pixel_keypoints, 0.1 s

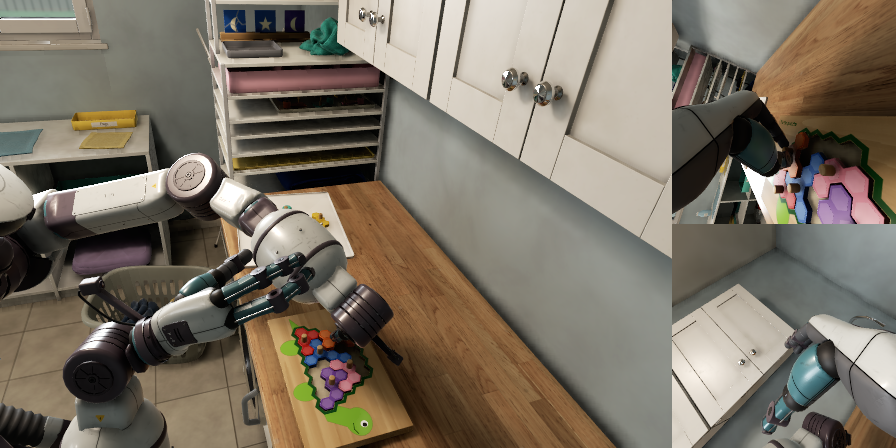R -96 54 640, 67 -52 53, 63 3 -77, 119, tips 21 -14 152, 30 130 154, 6 130 155. L 7 237 1026, -46 58 67, -40 53 -74, 0, tips 21 -45 153, 24 -73 154, 9 -55 79. Camera 803, 5 -84 -53

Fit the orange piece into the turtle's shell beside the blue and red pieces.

R360637500t500500500i500500500 L529623503500664503504654503t501492498i501508498m500500500
